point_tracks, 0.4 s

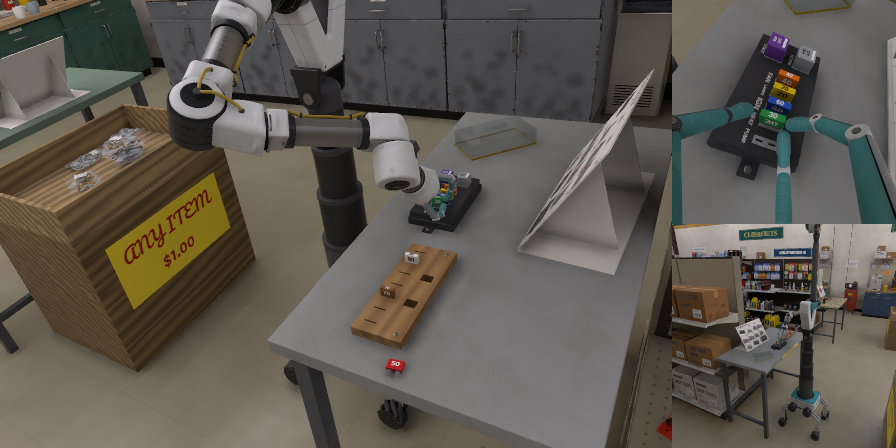R 247 -52 1266, 47 18 86, 80 33 -51, 29, tips 0 -44 199, 8 4 199, -8 4 200. Base. Camera 1636, -15 -82 -55
0: (424.4, 188.3, 1.162)
1: (432.2, 197.4, 1.278)
2: (451.0, 203.8, 1.253)
3: (0.000, -0.044, 0.199)
4: (0.008, 0.004, 0.199)
5: (-0.008, 0.004, 0.200)
base: (0.000, 0.000, 0.000)

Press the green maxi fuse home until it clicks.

0: (430.6, 165.8, 1.154)
1: (444.1, 189.9, 1.257)
2: (463.6, 189.2, 1.227)
3: (0.000, -0.045, 0.199)
5: (-0.007, 0.004, 0.200)
